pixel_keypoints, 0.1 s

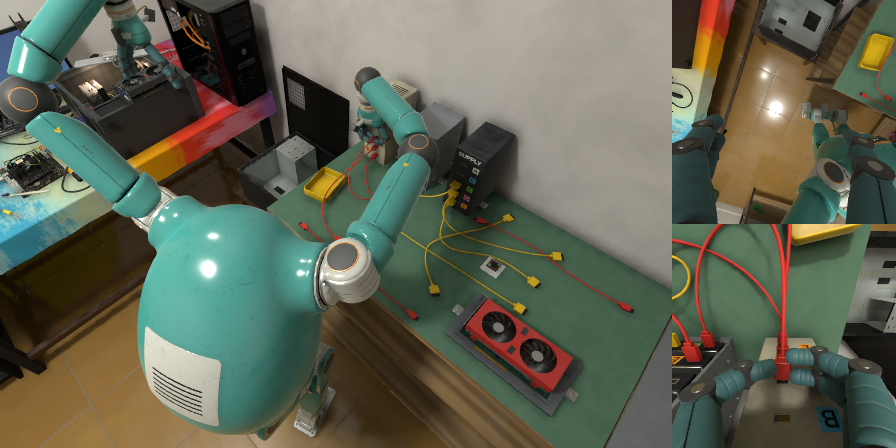R 119 -267 1244, 14 52 84, -75 -50 43, 9, tips 0 -16 129, 12 10 129, -12 12 131. L -452 -361 944, 4 62 79, 91 29 -28, 126, tips 0 75 145, 12 -74 147, -12 -74 147. Base. Camera 1722, -4 -62 -79

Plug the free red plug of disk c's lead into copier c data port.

R534332502539377503534373500t500507496i500494496m500493497 L294206500 B500500500
